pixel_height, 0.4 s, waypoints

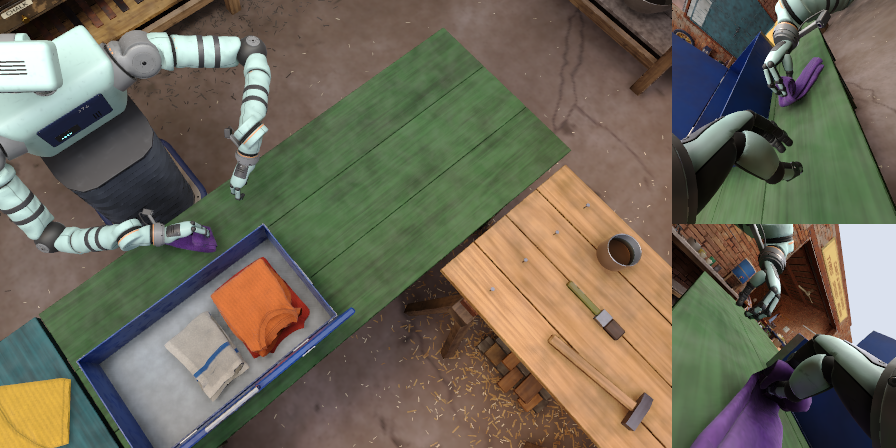R -347 1423 434, 61 79 6, 79 -61 8, 4, tips 13 26 105, 17 42 105, 3 42 107. L -245 1398 564, 0 100 -1, 34 0 94, 24, tips 13 -21 104, 18 -58 106, 3 -58 105. Base. Camera 1470, 2 95 31, 100 -2 0

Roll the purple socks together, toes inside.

R205230040501504487496t502522492i500486494m501492496 L241187072500500500499t500500500i500500500m500500500 B500500500
